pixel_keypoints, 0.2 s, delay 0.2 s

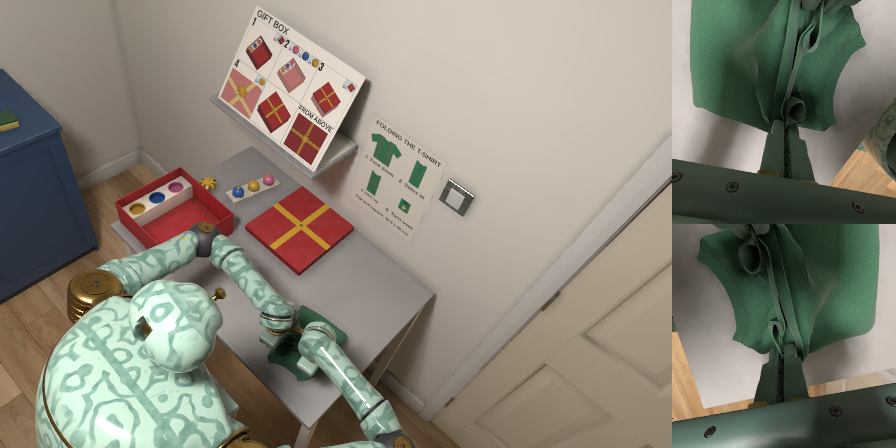R -53 371 1318, -5 47 88, 56 -72 41, 3. L -150 311 1346, -4 47 88, -56 72 -41, 3. Base. Camera 2097, 16 -62 -77

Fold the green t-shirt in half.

R475702508475718510478711507 L438663508441680510444674507 B500500500
